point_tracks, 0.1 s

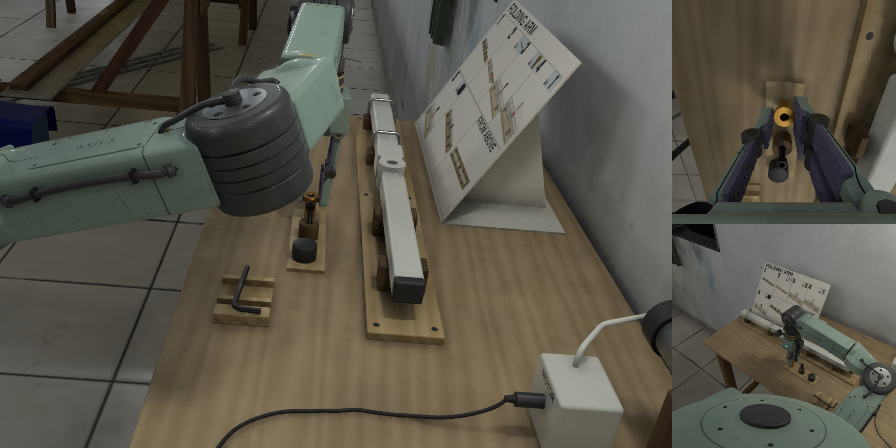R -35 -51 1063, -9 88 47, 99 6 8, 22. Base. Camera 513, 9 -88 -47
0: (317.0, 107.5, 1.007)
1: (295.9, 186.3, 1.061)
2: (325.1, 188.0, 1.065)
base: (0.000, 0.000, 0.000)

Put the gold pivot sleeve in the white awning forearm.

0: (317.7, 99.1, 1.001)
1: (303.9, 179.2, 1.056)
2: (318.4, 180.0, 1.058)
